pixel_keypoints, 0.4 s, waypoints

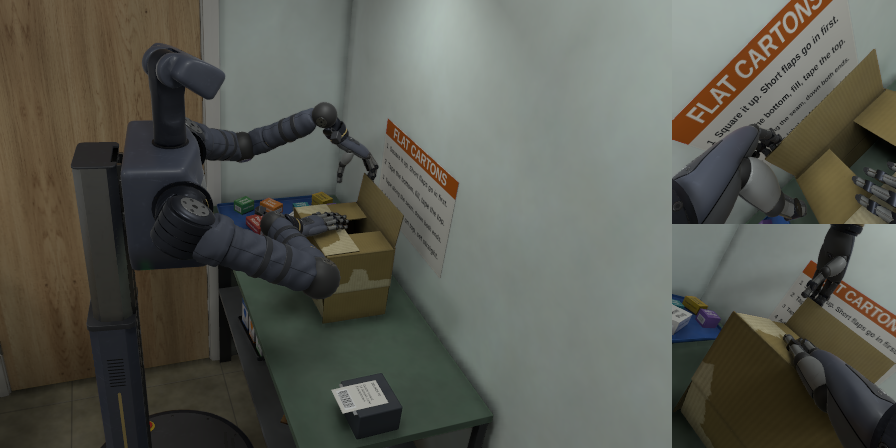R -54 54 1861, 24 64 73, 71 -63 32, 30, tips 56 104 74, 26 144 96, 4 154 101, -18 144 97, -40 123 85. L 59 -136 1900, -7 87 50, -98 2 -17, 81, tips 15 1 125, 21 -95 125, 4 -95 125, -12 -96 121, -27 -94 107. Base. Camera 1153, 8 -86 -50

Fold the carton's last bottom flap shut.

R471493505476540504486527503t501498503i501495505m501498502r500500500l502498502 L506385496490441498520439496t500500500i500501500m500500500r500500500l500498500
